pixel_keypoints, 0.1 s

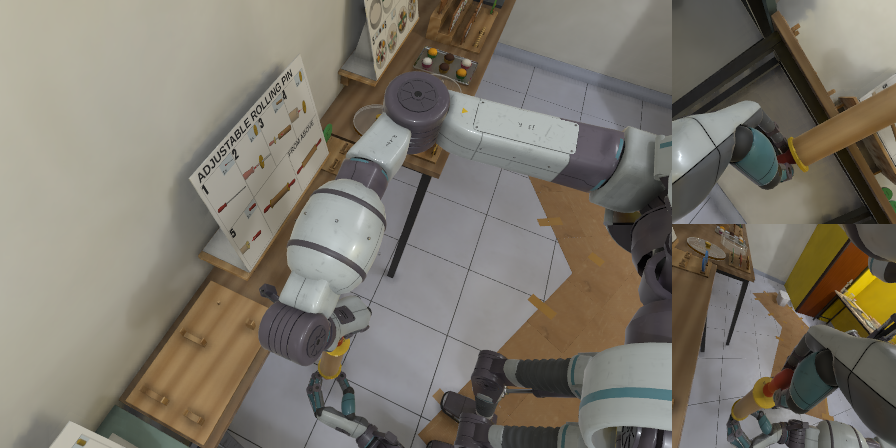R 8 227 882, -7 56 83, 85 -40 34, 12, tips 21 35 154, 23 81 155, 8 55 93. L -20 395 1132, -17 -84 51, 98 -12 13, 18, tips 21 -38 153, 29 -74 155, 6 -78 155. Base. Camera 1804, 6 -55 -83

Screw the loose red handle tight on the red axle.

R508628500499665502508658497t501504499i501495499m500500499 L499792499496719499488721500t505474491i500517494m500509497 B500500500
